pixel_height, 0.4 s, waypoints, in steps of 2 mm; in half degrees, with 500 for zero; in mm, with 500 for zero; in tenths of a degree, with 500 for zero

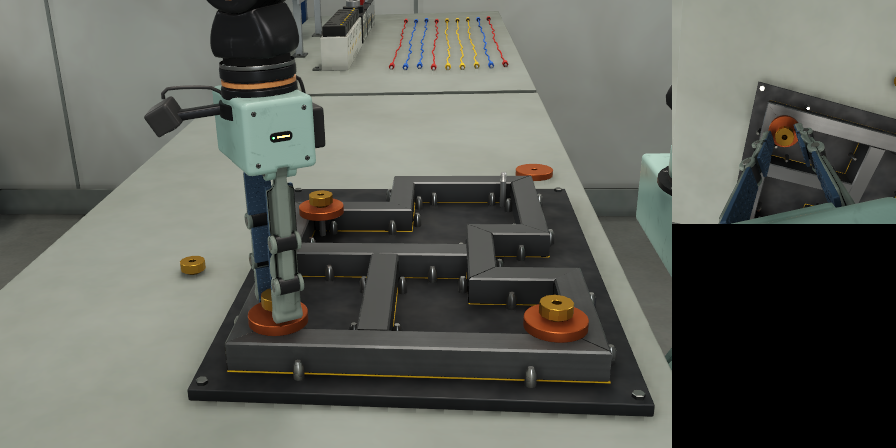R -69 323 660, 1 100 -2, -39 2 92, 39. Base. Camera 1251, -2 37 93, 100 5 0

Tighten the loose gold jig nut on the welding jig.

R275286464499396502500 B500500500
